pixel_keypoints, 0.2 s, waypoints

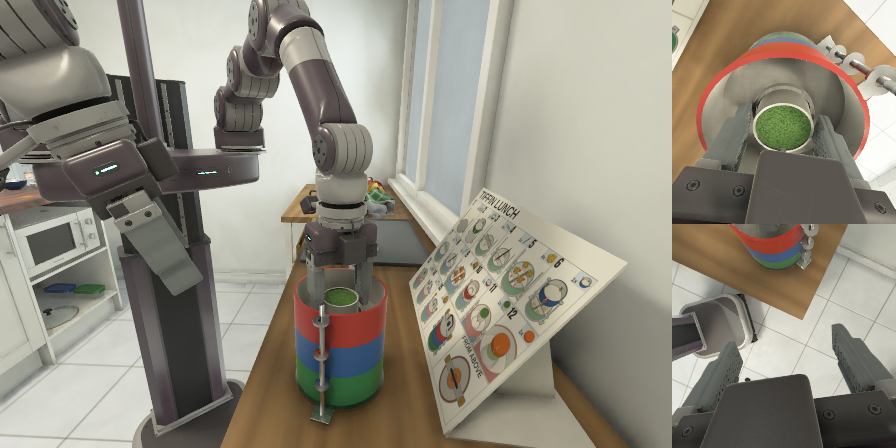R -171 35 318, 29 83 47, 54 26 -80, 94. L 6 116 458, -1 95 30, -91 12 -39, 65. Base. Camera 1250, 1 -95 -30

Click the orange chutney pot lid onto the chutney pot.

R266388501 L504471482 B500500500
